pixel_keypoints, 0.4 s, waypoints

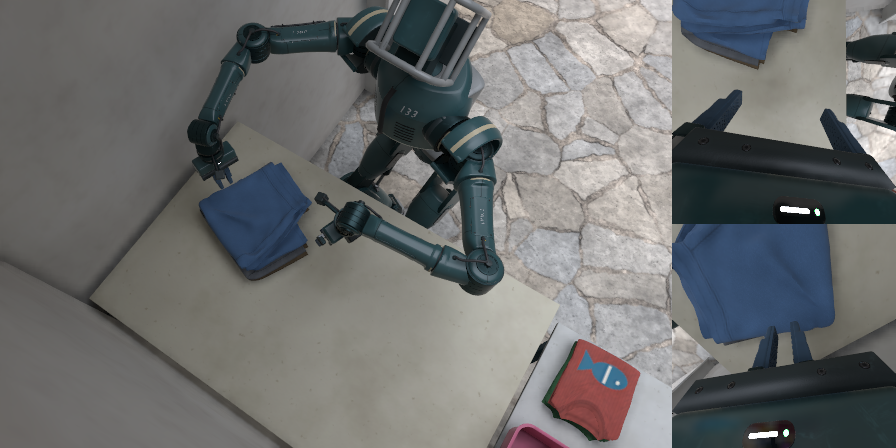R -318 -121 1525, 9 52 85, -81 53 -24, 19. L 5 14 1391, -16 13 98, 81 -55 21, 110. Base. Camera 1498, -4 -38 -92

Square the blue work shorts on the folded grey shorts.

R368418514378451513370457514 L509497500 B500500500
